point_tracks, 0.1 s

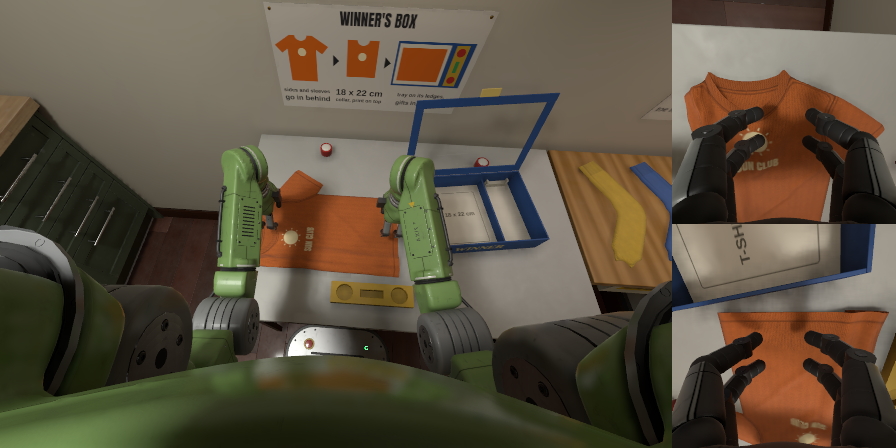R 155 -8 788, 1 35 94, -7 93 -35, 46, tips 18 -31 147, 18 31 147, -18 31 147, -18 -31 147. L -191 -30 800, -1 35 94, 8 -93 35, 46, tips 19 31 147, 18 -31 147, -18 -31 147, -18 31 147. Base. Camera 777, 0 -44 -90
0: (397.6, 202.7, 0.676)
1: (389.0, 209.6, 0.800)
2: (388.8, 231.0, 0.777)
3: (0.018, -0.031, 0.147)
4: (0.018, 0.031, 0.147)
5: (-0.018, 0.031, 0.147)
6: (-0.018, -0.031, 0.147)
10: (259.5, 194.4, 0.687)
11: (271.4, 202.4, 0.811)
12: (267.6, 223.3, 0.788)
13: (0.019, 0.031, 0.147)
14: (0.018, -0.031, 0.147)
15: (-0.018, -0.031, 0.147)
16: (-0.018, 0.031, 0.147)
base: (0.000, 0.000, 0.000)

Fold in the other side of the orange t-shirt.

0: (396.5, 196.0, 0.690)
1: (388.2, 205.0, 0.814)
2: (388.2, 226.6, 0.787)
3: (0.018, -0.032, 0.147)
4: (0.018, 0.032, 0.147)
5: (-0.018, 0.032, 0.147)
6: (-0.018, -0.032, 0.147)
10: (261.0, 187.8, 0.701)
11: (272.7, 197.9, 0.825)
12: (268.9, 219.0, 0.798)
13: (0.019, 0.032, 0.147)
14: (0.018, -0.033, 0.147)
15: (-0.018, -0.033, 0.147)
16: (-0.018, 0.032, 0.147)
